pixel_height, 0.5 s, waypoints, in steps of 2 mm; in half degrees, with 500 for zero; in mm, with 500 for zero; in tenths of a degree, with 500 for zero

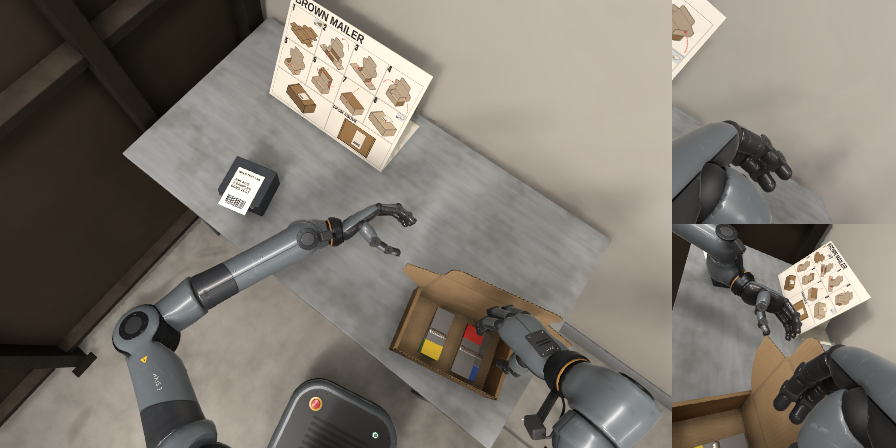R 287 724 14, -5 99 -10, -32 8 94, 43, tips 17 18 124, 26 78 125, 6 77 125, -15 77 121. L 156 845 252, 88 18 -43, -45 2 -90, 62, tips 17 -7 124, 27 -86 124, 6 -87 124, -16 -86 121. Base. Camera 1827, 1 95 31, 100 -1 0

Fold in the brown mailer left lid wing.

R508316582504542495487t501509499i500491499m500495499r500496500 L401234491500500500501t500500500i500500500m500500500r500500500 B500500500
